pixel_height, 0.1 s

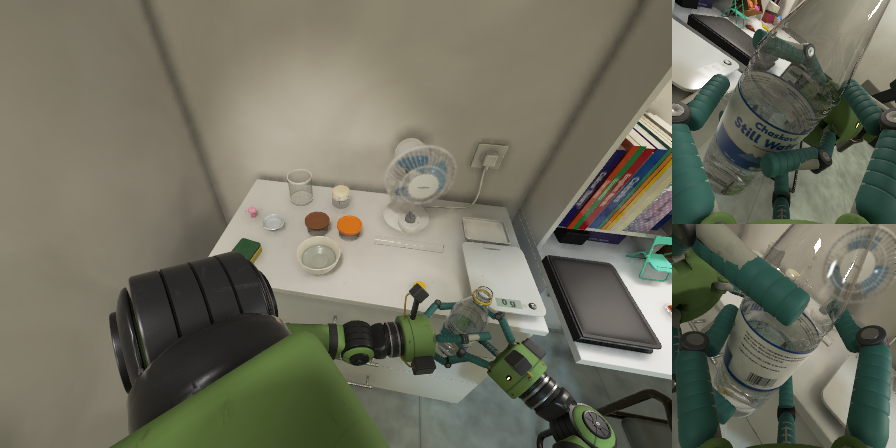R 253 550 281, -56 0 83, 42 -86 29, 85. L 267 547 250, 100 0 8, 4 -87 -50, 102. Camera 663, 0 71 71, 100 0 0

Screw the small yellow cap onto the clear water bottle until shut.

R461317114500500500496 L464331118500500500500
